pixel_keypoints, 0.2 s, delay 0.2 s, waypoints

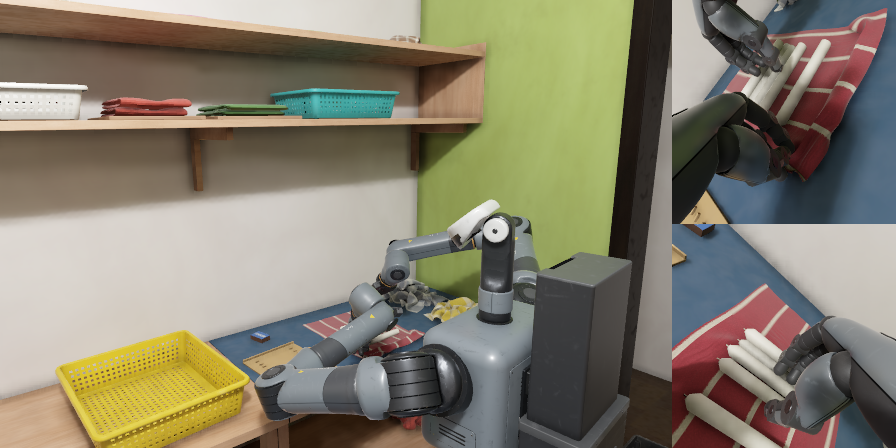R 103 304 1522, 2 98 20, -66 -13 74, 28, tips 17 24 124, 26 69 125, 6 69 125, -15 69 121. L 83 365 1389, 1 98 19, 12 19 -97, 0, tips 19 -58 117, 25 -65 123, 6 -42 122, -13 -53 121. Base. Camera 663, -2 -98 -20

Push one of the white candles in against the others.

R539594481544652483535646479t500500500i500500500m500500500r500500500 L528628500528689500527685500t502488493i499511496m500504497r500500500
